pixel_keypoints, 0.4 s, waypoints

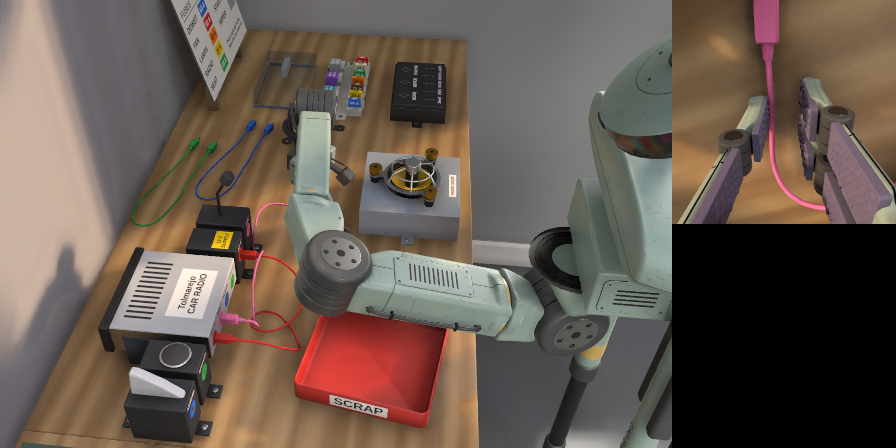R -51 -22 1444, -6 73 69, -48 58 -66, 21. Base. Camera 960, 0 -75 -66

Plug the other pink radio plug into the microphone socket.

R495386458498446466486470460 B500500500
